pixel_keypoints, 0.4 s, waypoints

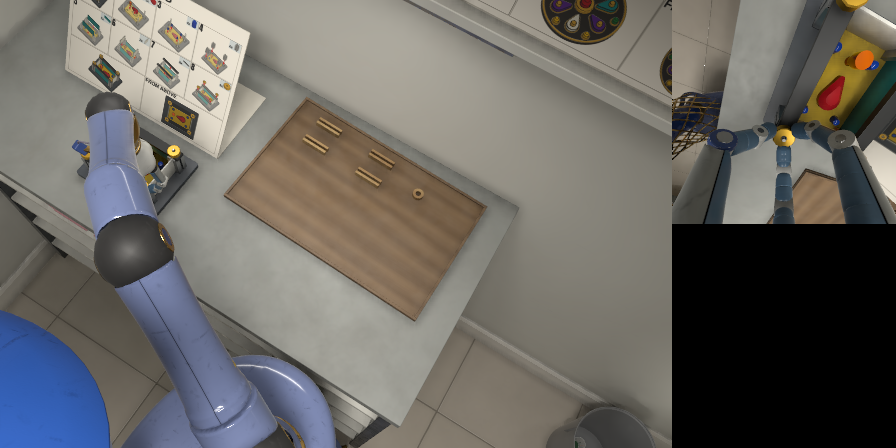R -385 -76 1252, -8 40 91, 64 -68 35, 20, tips 0 -18 146, 16 9 146, -16 9 145. Base. Camera 2079, 7 -40 -91

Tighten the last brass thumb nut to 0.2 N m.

R293398500300442505313442495t500514493i482491490m517489490
